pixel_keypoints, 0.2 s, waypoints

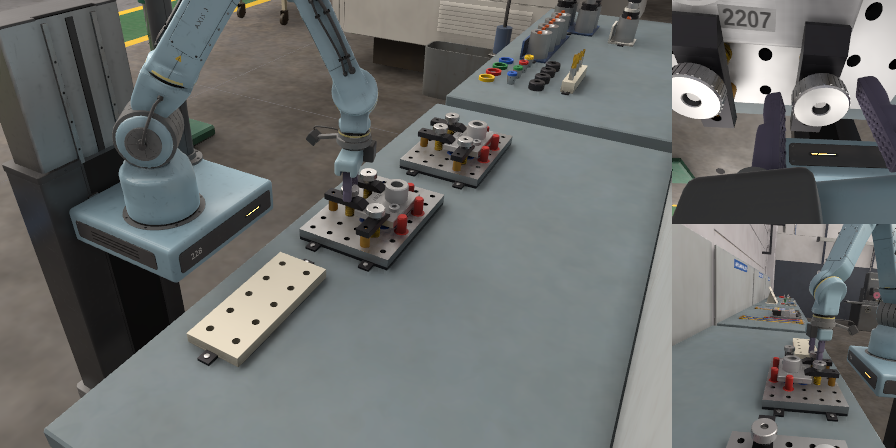R 36 -86 1165, 0 83 56, -25 54 -80, 48. Base. Camera 667, 0 -83 -56

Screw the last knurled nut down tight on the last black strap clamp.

R512358500507425500515449500
